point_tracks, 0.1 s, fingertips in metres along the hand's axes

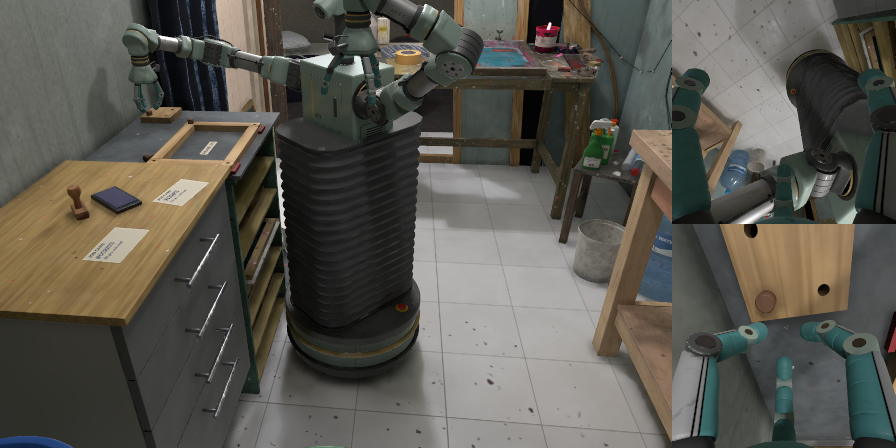R -679 -425 1952, -3 85 52, 69 40 -61, 37, tips 0 -27 147, 23 13 147, -23 13 146. L 53 -324 1313, 2 86 50, -99 -6 15, 142, tips 0 82 147, 71 -41 147, -71 -41 147. Base. Camera 1599, -2 -86 -51
0: (141.1, 71.8, 1.889)
1: (142.6, 103.0, 1.969)
2: (150.2, 107.1, 1.934)
3 thumb: (0.000, -0.027, 0.147)
4 index: (0.023, 0.013, 0.147)
5 middle: (-0.023, 0.013, 0.146)
10: (356.9, 38.1, 1.253)
11: (324.0, 88.6, 1.325)
12: (390.5, 90.2, 1.301)
13 thumb: (0.000, 0.082, 0.147)
14 index: (0.071, -0.041, 0.147)
15 middle: (-0.071, -0.041, 0.147)
base: (0.000, 0.000, 0.000)

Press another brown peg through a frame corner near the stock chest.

0: (139.7, 69.6, 1.917)
1: (144.7, 100.4, 2.001)
2: (147.7, 104.8, 1.957)
4 index: (0.023, 0.013, 0.146)
5 middle: (-0.023, 0.014, 0.146)
10: (356.9, 38.2, 1.253)
11: (324.0, 88.6, 1.325)
12: (390.4, 90.3, 1.302)
